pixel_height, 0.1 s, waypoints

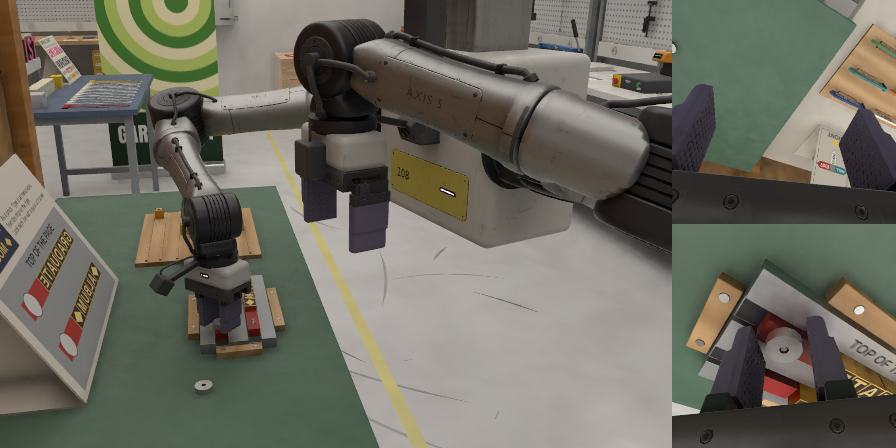R -188 511 970, 0 100 0, -83 0 55, 34. L 7 242 678, 0 100 0, 47 0 -88, 94. Base. Camera 551, 0 34 94, 100 0 0

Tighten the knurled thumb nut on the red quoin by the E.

R219318041500500500480 L341222309 B500500500
